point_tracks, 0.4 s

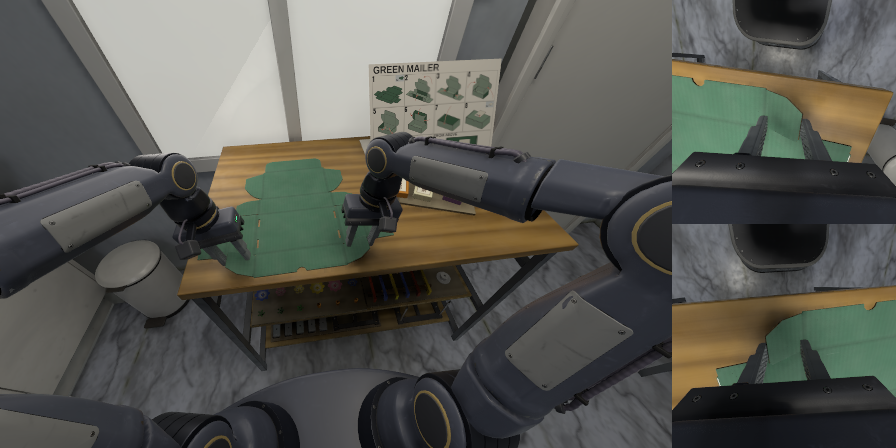R 56 37 572, -17 68 71, -97 0 -24, 41. L -223 72 541, 17 64 75, -97 24 2, 42. Base. Camera 486, 0 -67 -74
0: (373.6, 200.4, 0.487)
1: (371.4, 238.9, 0.580)
2: (346.3, 239.3, 0.565)
10: (202.1, 220.1, 0.451)
11: (220.1, 259.0, 0.542)
12: (247.1, 252.3, 0.541)
base: (0.000, 0.000, 0.000)

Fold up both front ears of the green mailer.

0: (352.4, 192.9, 0.463)
1: (352.2, 234.4, 0.555)
2: (326.1, 234.4, 0.540)
10: (223.2, 207.0, 0.437)
11: (239.1, 249.0, 0.528)
12: (266.2, 242.1, 0.526)
